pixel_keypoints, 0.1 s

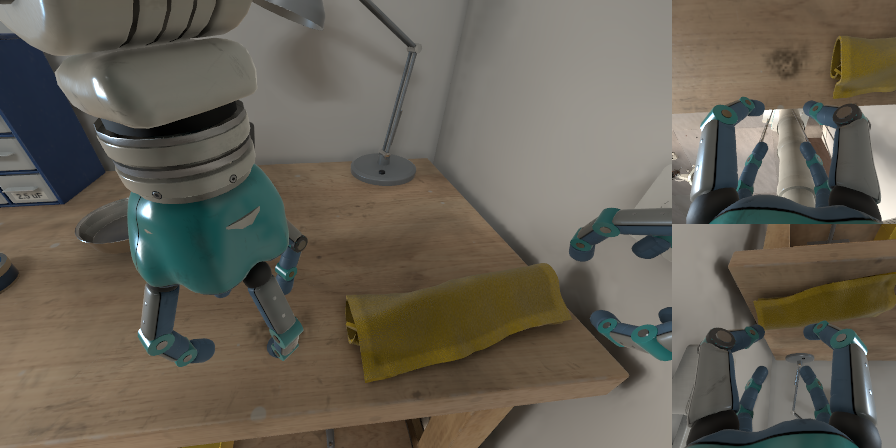R 231 46 218, 0 32 95, -73 -64 22, 60, tips 0 -36 123, 37 0 123, 0 37 123, -37 0 123. L -71 70 222, -1 76 65, 66 -48 57, 60, tips 0 36 123, 36 0 123, 0 -37 123, -36 0 123. Base. Camera 318, 0 -81 -59

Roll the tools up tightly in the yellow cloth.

R938529506847646499744535505t500500500i500500500m500500499r500500500 L369435505450584503365683502t500501501i500500500m500500500r500500500 B500500500
